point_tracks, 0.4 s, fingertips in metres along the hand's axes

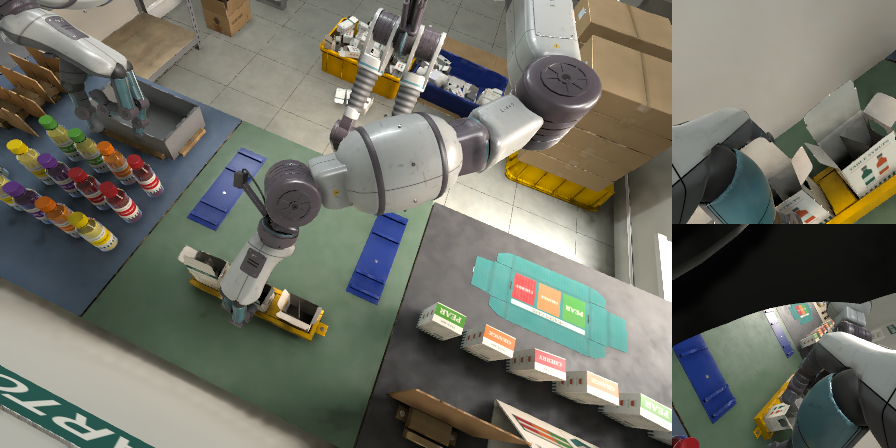R -384 -174 551, -11 76 64, 99 10 6, 31, tips 22 23 153, 22 93 155, 9 55 93. L -164 133 623, -11 46 88, 46 -76 45, 38, tips 21 -29 153, 30 -88 154, 6 -87 154. Base. Camera 711, 12 -45 -88
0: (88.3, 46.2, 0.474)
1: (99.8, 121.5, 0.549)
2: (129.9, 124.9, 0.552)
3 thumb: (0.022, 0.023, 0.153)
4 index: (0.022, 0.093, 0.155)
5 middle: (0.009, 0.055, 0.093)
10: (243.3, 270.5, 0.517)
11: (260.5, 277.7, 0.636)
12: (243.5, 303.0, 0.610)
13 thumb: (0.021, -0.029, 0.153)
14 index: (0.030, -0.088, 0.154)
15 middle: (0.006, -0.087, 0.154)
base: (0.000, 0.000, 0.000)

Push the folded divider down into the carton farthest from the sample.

0: (88.3, 46.2, 0.474)
1: (99.9, 121.6, 0.549)
2: (129.9, 124.9, 0.552)
10: (243.6, 268.7, 0.519)
11: (257.0, 279.6, 0.634)
12: (245.9, 299.1, 0.614)
13 thumb: (0.021, -0.036, 0.152)
14 index: (0.030, -0.083, 0.153)
15 middle: (0.006, -0.086, 0.154)
